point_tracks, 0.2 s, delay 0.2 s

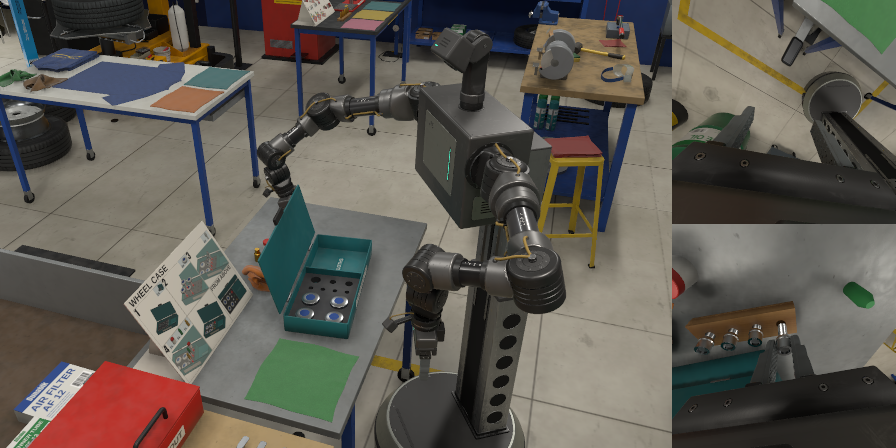R -134 -11 2324, 35 82 45, 19 -54 82, 20. L 205 326 1509, 2 84 55, 2 -55 84, 79. Base. Camera 2168, -2 -84 -54
0: (285.7, 192.5, 2.270)
1: (297.0, 223.1, 2.308)
2: (299.7, 217.2, 2.341)
10: (424.0, 322.3, 1.444)
11: (419.2, 345.5, 1.551)
12: (423.0, 375.9, 1.468)
base: (0.000, 0.000, 0.000)

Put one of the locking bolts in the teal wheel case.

0: (285.6, 190.9, 2.266)
1: (297.6, 220.0, 2.312)
2: (298.9, 217.1, 2.329)
10: (424.0, 322.3, 1.444)
11: (419.3, 345.6, 1.551)
12: (423.0, 376.0, 1.468)
